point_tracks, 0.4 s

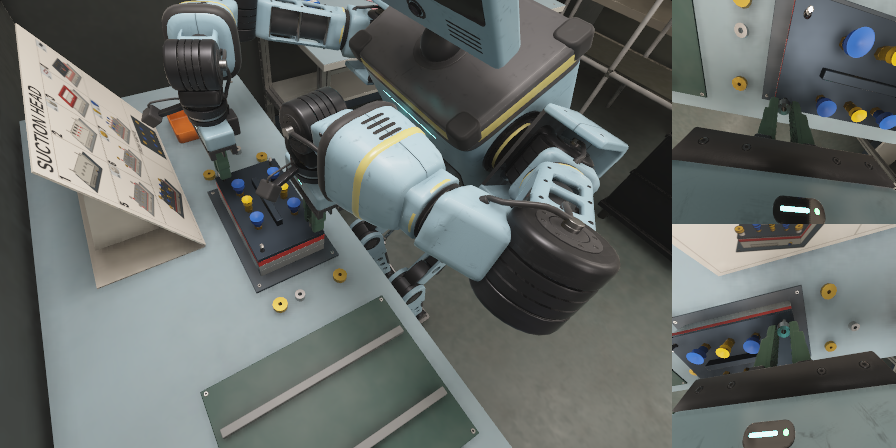R -219 -107 692, -6 60 80, -50 -71 50, 17. L -39 -8 634, -5 61 79, -50 -70 51, 17. Base. Camera 589, 6 -61 -79
0: (207.3, 114.9, 0.597)
1: (224.7, 173.4, 0.683)
2: (218.1, 161.4, 0.702)
10: (313.3, 168.8, 0.539)
11: (308.3, 211.5, 0.643)
12: (318.1, 225.9, 0.625)
base: (0.000, 0.000, 0.000)

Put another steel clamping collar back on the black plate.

0: (208.1, 116.6, 0.600)
1: (224.5, 173.1, 0.689)
2: (219.6, 164.1, 0.703)
10: (313.7, 170.4, 0.543)
11: (309.7, 214.4, 0.644)
12: (317.0, 225.2, 0.630)
